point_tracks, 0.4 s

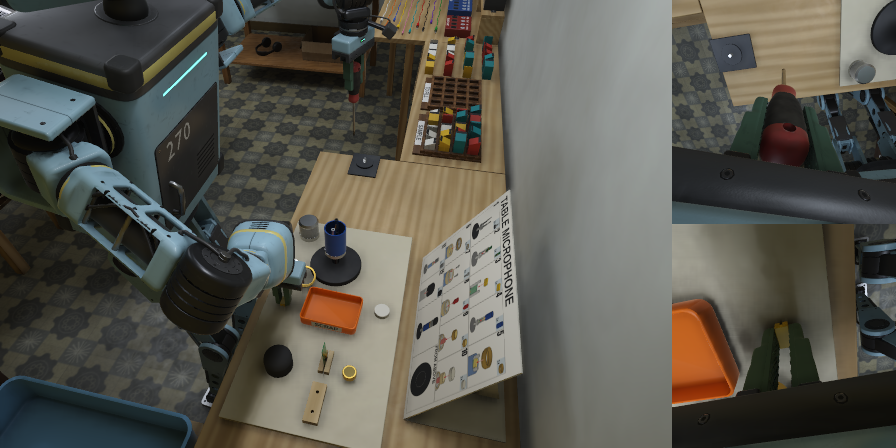R -123 175 1047, 2 71 70, -97 -15 17, 11. L 43 -347 1085, 3 70 71, -56 60 -57, 31. Base. Camera 889, -2 -70 -71
0: (277.1, 264.5, 0.963)
1: (289.0, 298.6, 1.044)
2: (276.2, 296.3, 1.050)
10: (352.7, 30.7, 1.000)
11: (347.0, 84.9, 1.070)
12: (358.4, 76.1, 1.099)
base: (0.000, 0.000, 0.000)

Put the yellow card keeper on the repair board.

0: (277.1, 264.5, 0.963)
1: (291.9, 299.2, 1.043)
2: (273.4, 295.8, 1.051)
10: (352.6, 30.2, 0.999)
11: (350.4, 81.8, 1.078)
12: (354.9, 78.3, 1.090)
